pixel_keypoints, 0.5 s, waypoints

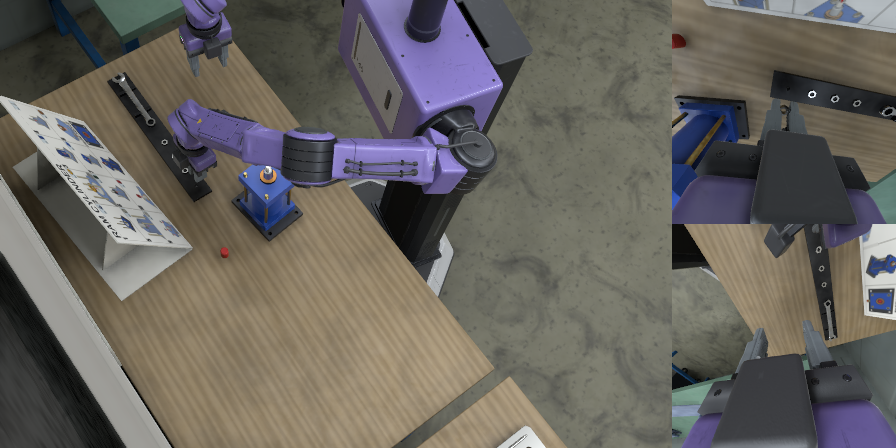R -269 -338 1694, -8 41 91, -89 38 -25, 52. L -308 -116 1791, -9 41 91, -61 -75 28, 12. Base. Camera 1688, 9 -41 -91

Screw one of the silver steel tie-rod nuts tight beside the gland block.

R369206500 L404346450401386451409393454 B500500500
